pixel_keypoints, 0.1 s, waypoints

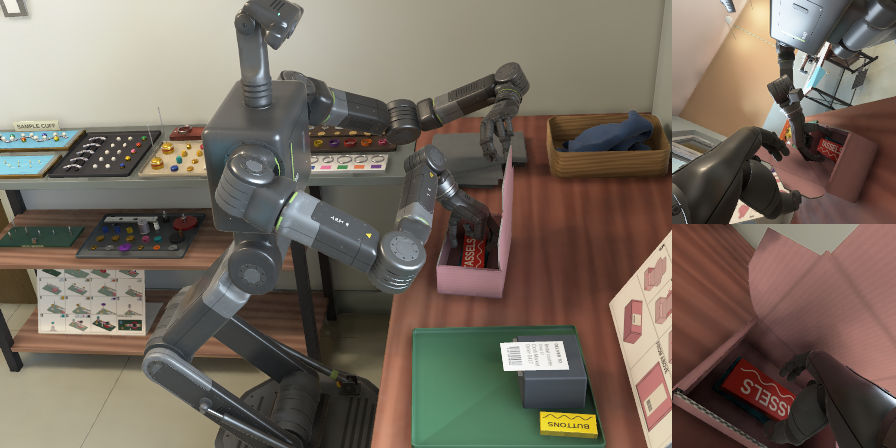R 312 44 1822, 6 90 43, 96 6 -26, 64, tips 15 7 125, 24 86 126, 7 86 125, -10 39 65, -22 39 58. L 388 -160 1882, 16 98 -13, 66 -1 75, 50, tips 15 -14 124, 24 -80 126, 7 -80 125, -10 -40 66, -21 -39 60. Base. Camera 1083, -10 -85 -52

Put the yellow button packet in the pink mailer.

R627450465606520471647524470t500500500i500500500m500500500r500501501l500500501 L652325499670399501653397498t500499500i500500500m500500500r500500499l500500500 B500500500
